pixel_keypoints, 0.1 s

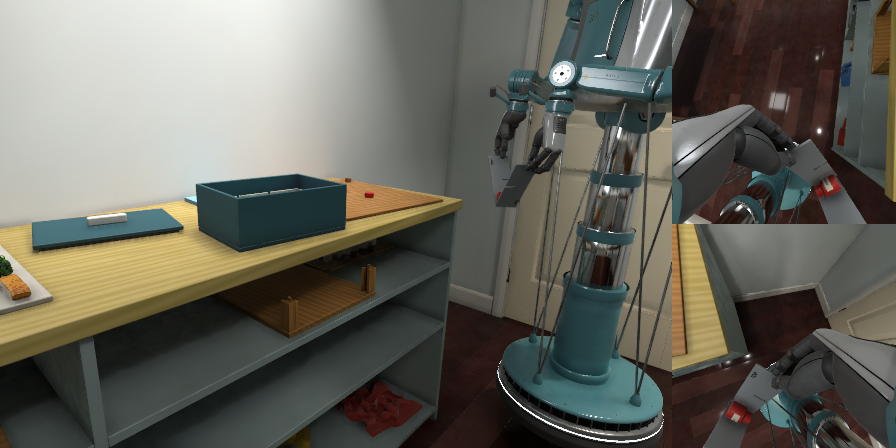R 502 -205 1293, -21 92 -33, 7 35 93, 0, tips 15 41 124, 24 52 126, 6 53 125. L 500 -148 1094, -19 63 75, -4 -77 64, 0, tips 15 -41 124, 24 -51 125, 6 -53 125. Base. Camera 1068, 2 -96 -27

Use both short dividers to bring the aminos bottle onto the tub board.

R662330501660375497657383504t511546467i491470482m499478486 L713332501685385504688395499t510455469i491529482m499524484 B500500500
